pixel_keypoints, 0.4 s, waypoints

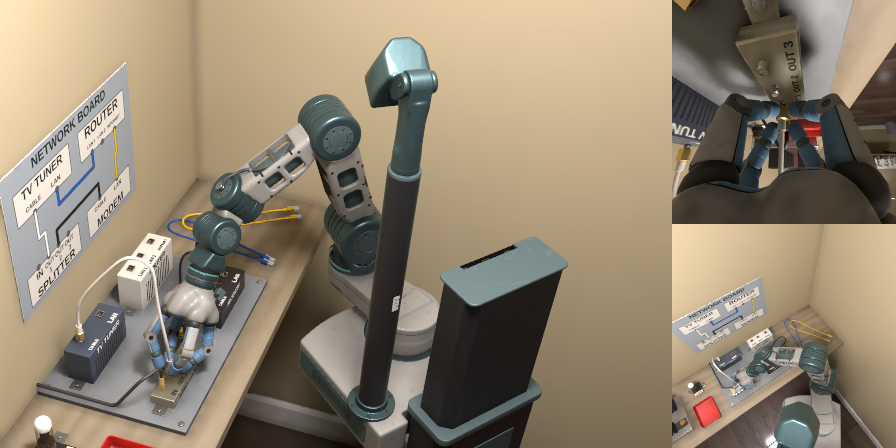R -307 261 1675, -33 94 8, 38 21 -90, 23, tips 0 -21 156, 21 0 157, 0 21 157, -22 0 157. Base. Camera 1312, 7 -79 -61

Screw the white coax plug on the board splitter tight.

R342612507328703501342711503t500499501i501500501m500501501r499500501 B500500500
